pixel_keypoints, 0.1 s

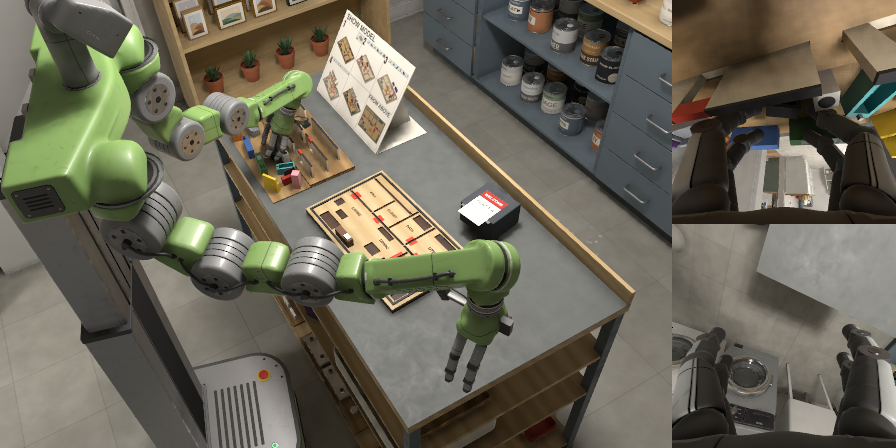R 264 235 1192, 10 68 73, 60 -62 50, 126, tips 18 -74 147, 18 74 147, -18 74 147, -18 -74 147. L -209 -238 2053, -37 69 62, 17 71 -68, 49, tips 18 33 147, 18 -32 147, -18 -32 146, -18 32 146. Base. Camera 1353, -10 -68 -73

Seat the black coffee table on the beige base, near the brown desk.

R645632500 L446343500435396502433379498t500492500i500508500m500503500r500497500 B500500500
